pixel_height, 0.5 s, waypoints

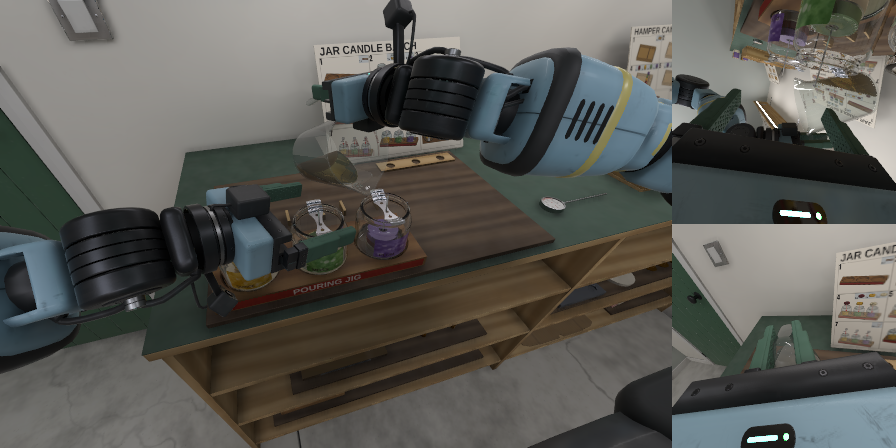R -13 143 467, -58 20 79, 81 0 59, 22. L -25 237 283, 77 25 59, -61 0 79, 108. Base. Head -16 42. Camera 411, 0 68 74, 100 0 0

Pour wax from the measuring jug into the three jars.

R332090270505500503478 L316210174 E501500
